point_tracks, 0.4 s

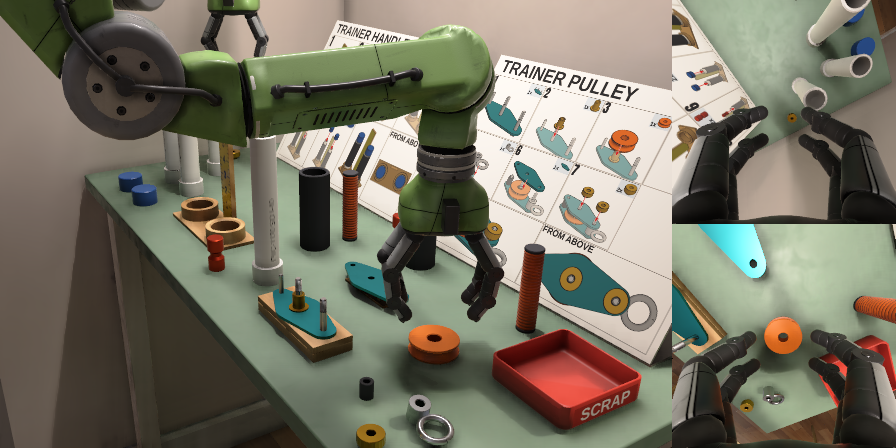R 113 86 804, 0 92 39, 100 -1 2, 60, tips 18 -38 147, 18 38 147, -18 38 147, -18 -38 147. L -185 -297 1347, 0 94 34, -100 -1 1, 36, tips 18 26 147, 18 -26 147, -18 -26 147, -18 26 147. Base. Camera 455, 0 -92 -39
0: (442.6, 199.0, 0.757)
1: (400.4, 300.5, 0.803)
2: (472.3, 299.8, 0.805)
3: (0.018, -0.038, 0.147)
4: (0.018, 0.038, 0.147)
5: (-0.018, 0.038, 0.147)
6: (-0.018, -0.038, 0.147)
10: (232.8, -4.5, 1.306)
11: (220.7, 63.0, 1.347)
12: (250.7, 63.2, 1.346)
13: (0.018, 0.026, 0.147)
14: (0.018, -0.026, 0.147)
15: (-0.018, -0.026, 0.147)
16: (-0.018, 0.026, 0.147)
base: (0.000, 0.000, 0.000)

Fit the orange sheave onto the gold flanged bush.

0: (442.5, 199.4, 0.757)
1: (400.0, 300.8, 0.803)
2: (472.1, 300.2, 0.805)
10: (227.9, -0.8, 1.336)
11: (217.1, 66.0, 1.370)
12: (246.4, 64.3, 1.386)
